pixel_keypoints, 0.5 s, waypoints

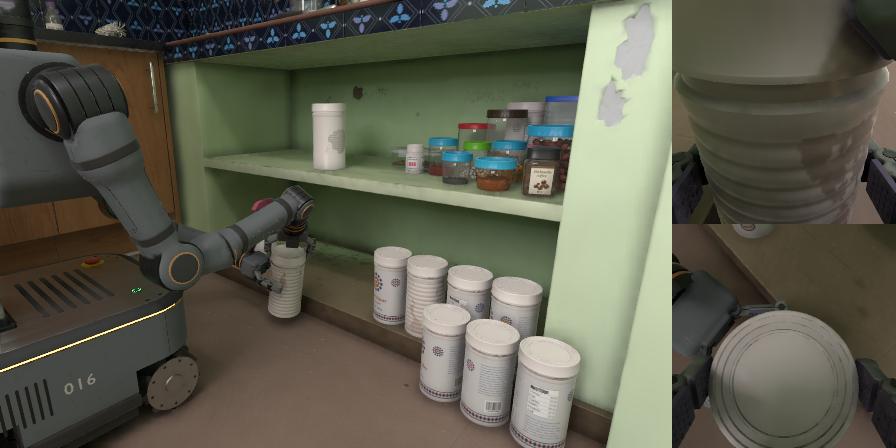R -133 83 1154, -18 58 79, 98 6 18, 97. L -134 166 1177, 86 39 -32, -44 27 -85, 91. Camera 599, 0 -96 -27

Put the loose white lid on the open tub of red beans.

R456507502430542501475545502 L419559500442595503461574496
